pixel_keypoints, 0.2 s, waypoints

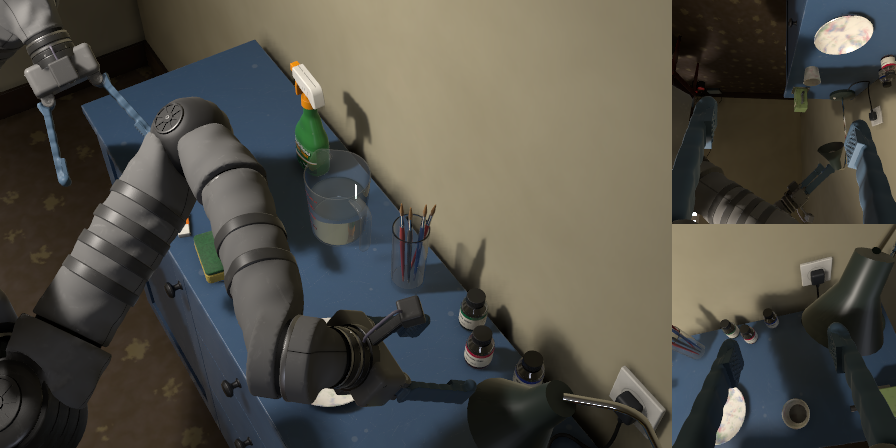R 119 157 1068, 66 11 74, 47 70 -53, 84. L -335 -97 1339, 44 89 12, 86 -46 21, 124. Camera 2131, -2 -64 -77

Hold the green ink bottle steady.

R560612587609583567640651582 L277311505355393508267448531
